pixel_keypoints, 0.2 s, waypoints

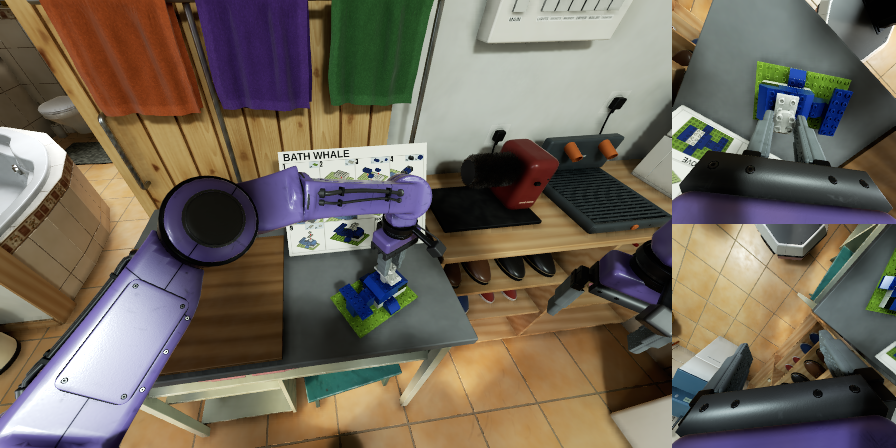R 398 151 413, 0 72 70, -82 -39 41, 94. L 127 98 637, 0 72 70, -83 39 -40, 30. Base. Camera 634, 0 -71 -70

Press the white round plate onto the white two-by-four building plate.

L559510507548564516555559496 B500500500
